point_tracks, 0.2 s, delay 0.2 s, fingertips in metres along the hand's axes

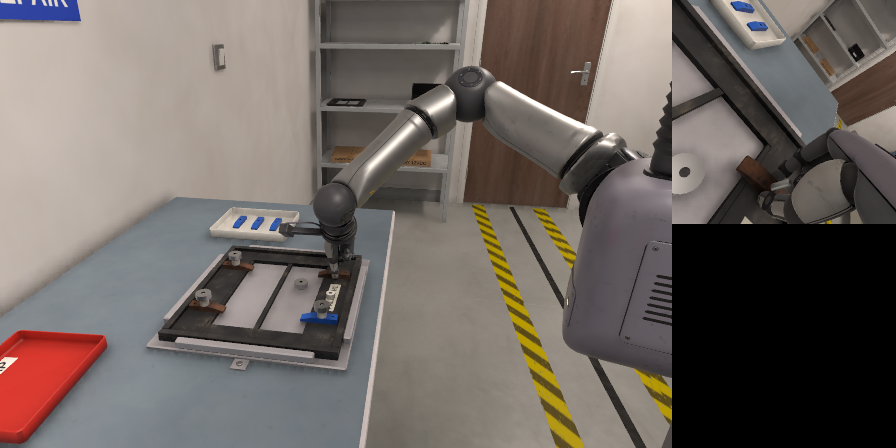R 1 92 891, 0 92 39, 18 -39 91, 5, tips 12 26 104, 13 50 106, 6 36 60, -9 34 53. Base. Camera 458, 0 -92 -40
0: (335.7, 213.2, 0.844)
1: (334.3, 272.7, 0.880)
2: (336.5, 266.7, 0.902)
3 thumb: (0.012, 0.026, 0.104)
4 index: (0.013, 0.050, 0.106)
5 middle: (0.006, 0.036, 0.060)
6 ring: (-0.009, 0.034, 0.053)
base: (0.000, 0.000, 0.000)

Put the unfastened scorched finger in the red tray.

0: (335.4, 203.5, 0.836)
1: (334.2, 263.4, 0.875)
2: (336.0, 258.6, 0.893)
3 thumb: (0.013, 0.035, 0.102)
4 index: (0.015, 0.039, 0.102)
5 middle: (0.006, 0.036, 0.055)
6 ring: (-0.009, 0.034, 0.051)
